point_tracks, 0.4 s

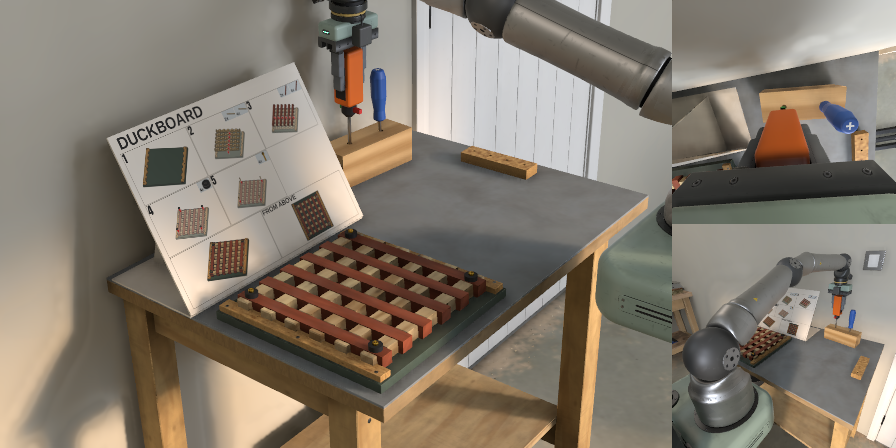R 24 -268 2021, 2 88 48, 71 -35 61, 42. Base. Camera 897, -4 -89 -46
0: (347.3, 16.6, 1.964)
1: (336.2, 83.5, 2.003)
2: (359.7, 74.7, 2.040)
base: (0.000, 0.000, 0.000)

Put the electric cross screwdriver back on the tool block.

0: (345.6, 32.4, 1.983)
1: (337.2, 98.0, 2.022)
2: (356.7, 90.6, 2.054)
